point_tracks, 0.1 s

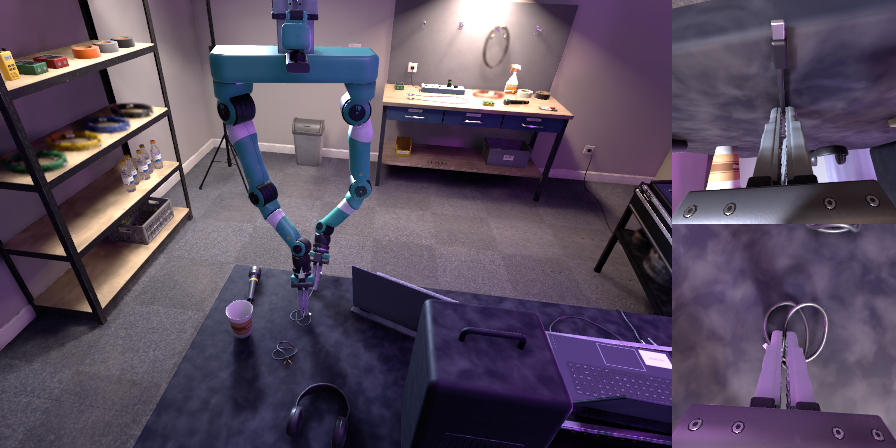R -118 325 1429, 3 99 14, -100 3 2, 4. L -89 253 1555, -17 97 -16, 98 15 -16, 4. Base. Camera 1097, 3 -83 -56
0: (301.6, 279.3, 1.412)
1: (306.3, 310.6, 1.429)
2: (299.8, 310.7, 1.430)
10: (318.2, 256.4, 1.575)
11: (315.7, 286.3, 1.553)
12: (310.0, 285.2, 1.557)
base: (0.000, 0.000, 0.000)

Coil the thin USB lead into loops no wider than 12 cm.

0: (301.1, 280.0, 1.401)
1: (305.6, 310.5, 1.427)
2: (300.3, 310.5, 1.428)
10: (318.2, 255.5, 1.572)
11: (315.2, 285.3, 1.551)
12: (310.4, 284.4, 1.554)
